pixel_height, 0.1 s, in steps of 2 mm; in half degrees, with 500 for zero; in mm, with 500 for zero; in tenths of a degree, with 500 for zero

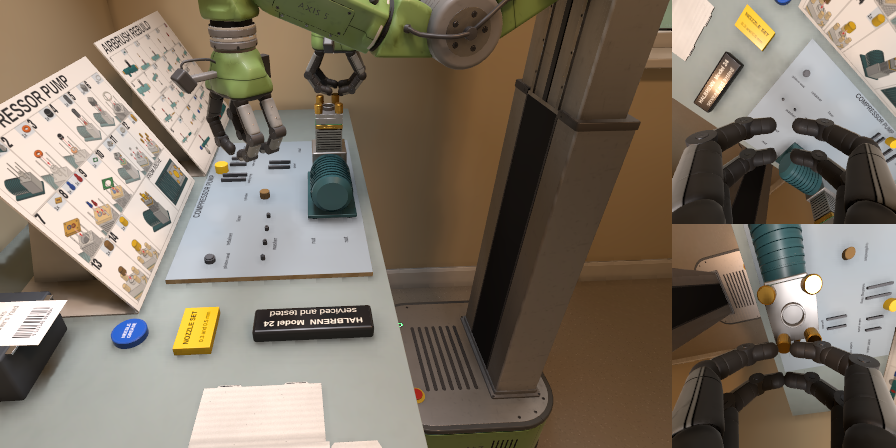R 1 277 921, 1 99 12, -99 0 13, 10, tips 18 -13 131, 18 14 131, -18 7 131, -18 -7 130. L -131 272 602, 0 100 0, -69 0 73, 15, tips 19 15 131, 18 -16 131, -18 -15 130, -18 15 130. Base. Camera 1278, 0 55 84, 100 0 0

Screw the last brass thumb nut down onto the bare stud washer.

R334090502500484500505t500498500i500503500m500504500r500496500 L247153503t500500500i500500500m500501500r500500500
